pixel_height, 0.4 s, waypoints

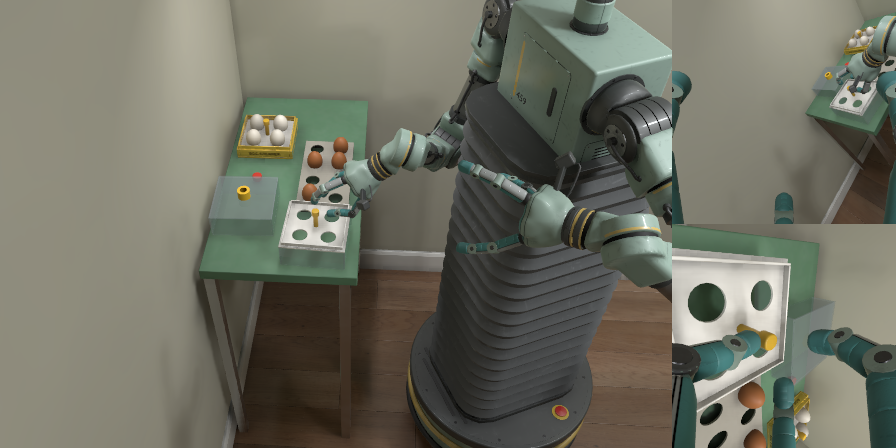R -40 1067 1133, -76 65 2, -55 -66 51, 42, tips 0 -29 146, 25 15 147, -26 14 147. L 218 734 783, -76 21 61, 64 17 75, 142, tips 0 82 147, 71 -41 147, -71 -41 147. Base. Camera 1217, -1 71 70, 100 1 0

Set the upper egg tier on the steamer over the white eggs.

R325205145501499501501t500500500i500500500m500500500 L478197483500500500500 B500500500
